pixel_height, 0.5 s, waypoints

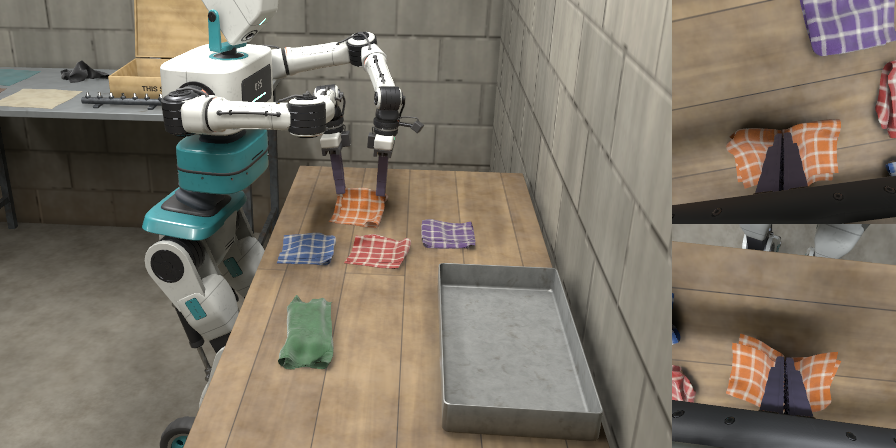R 13 811 2047, 14 99 -2, 15 0 99, 3. L 122 811 2031, -5 100 1, -14 0 -99, 2. Base. Camera 876, 0 41 91, 100 0 0

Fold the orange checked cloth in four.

R340172109500495500497 L380174109500495498498 B500500500
